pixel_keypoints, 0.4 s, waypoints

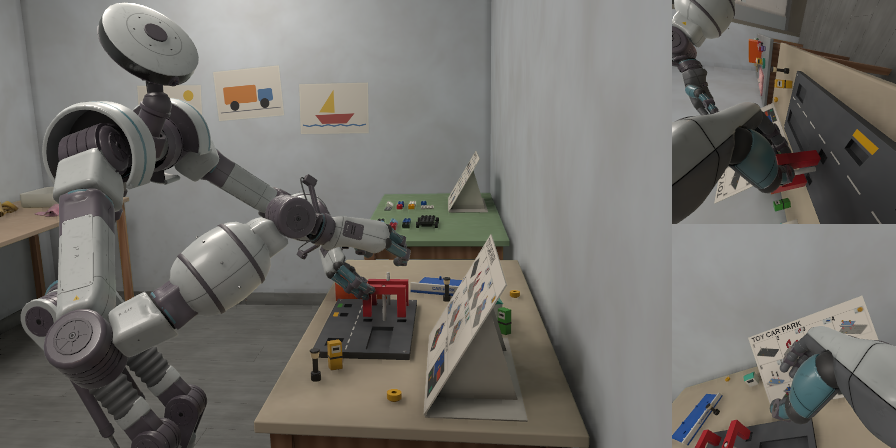R 101 62 1446, 36 41 84, 91 4 -41, 50, tips 22 23 153, 30 93 154, 6 93 154. L 75 169 1703, 76 65 0, 17 -20 97, 15, tips 22 -38 153, 29 -73 154, 6 -74 154. Base. Camera 601, -4 -98 -20

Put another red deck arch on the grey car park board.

R527508500531540499559543501t500500500i500500501m500500500 L492565503529608498527612507t501481494i500512495m501507497 B500500500
